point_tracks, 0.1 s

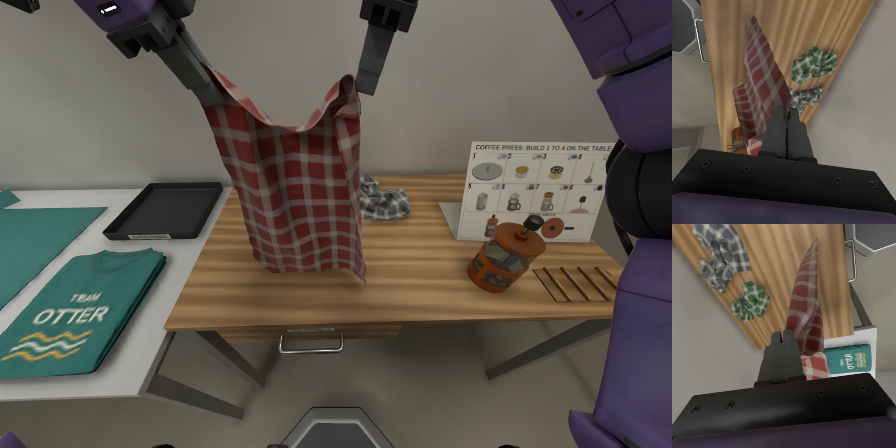R 41 -191 299, -18 49 86, -19 83 -52, 2. L -171 -180 303, 21 40 89, -8 -90 42, 6. Base. Head 0 45. Camera 1405, 0 -71 -71
0: (406.0, -62.1, 0.196)
1: (366.7, 75.6, 0.304)
2: (364.7, 83.9, 0.293)
10: (111.2, -37.3, 0.196)
11: (210.4, 83.7, 0.309)
12: (207.3, 96.4, 0.298)
base: (0.000, 0.000, 0.000)
head: (0.001, 0.787)

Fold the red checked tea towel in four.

0: (403.9, -57.6, 0.196)
1: (365.5, 78.6, 0.304)
2: (365.4, 87.3, 0.294)
10: (105.2, -57.1, 0.185)
11: (204.4, 78.4, 0.298)
12: (201.5, 88.4, 0.289)
head: (0.003, 0.786)
